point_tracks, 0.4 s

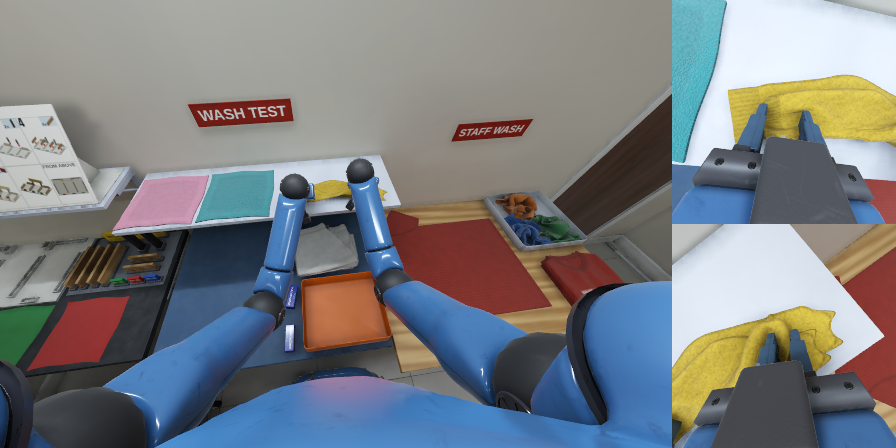R 109 -129 836, 19 6 98, 95 26 -20, 20. L -123 -104 818, -6 -4 100, 100 -8 6, 47. Base. Head -6 52. Camera 1761, 0 -62 -79
0: (361.9, 180.6, 0.719)
1: (359.2, 187.2, 0.840)
2: (369.5, 189.6, 0.832)
10: (298.0, 191.0, 0.699)
11: (310.7, 193.9, 0.820)
12: (292.2, 195.2, 0.816)
base: (0.000, 0.000, 0.000)
head: (-0.106, 0.906)

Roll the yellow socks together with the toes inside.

0: (360.3, 180.7, 0.723)
1: (358.5, 187.6, 0.844)
2: (367.0, 189.6, 0.837)
10: (298.1, 190.9, 0.700)
11: (310.7, 193.8, 0.822)
12: (292.3, 195.1, 0.818)
head: (-0.105, 0.908)
